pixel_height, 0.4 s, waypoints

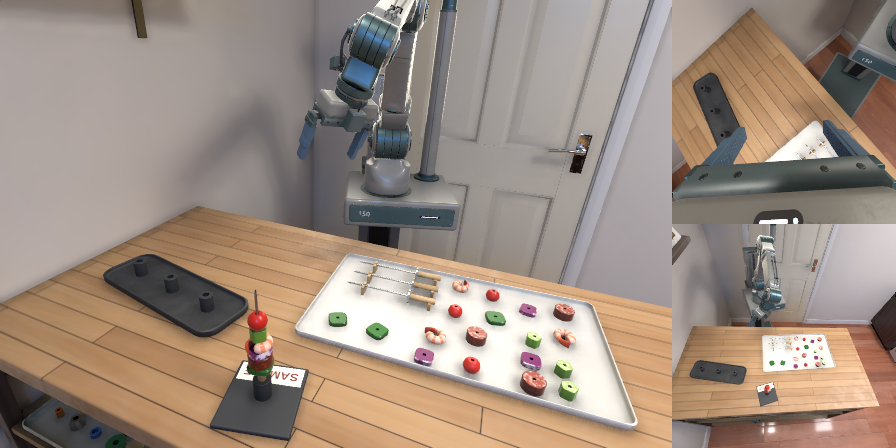R -10 198 762, -32 91 27, 83 13 55, 110. Camera 471, 1 42 91, 100 -3 0

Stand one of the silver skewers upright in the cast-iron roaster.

R375221161516462469500
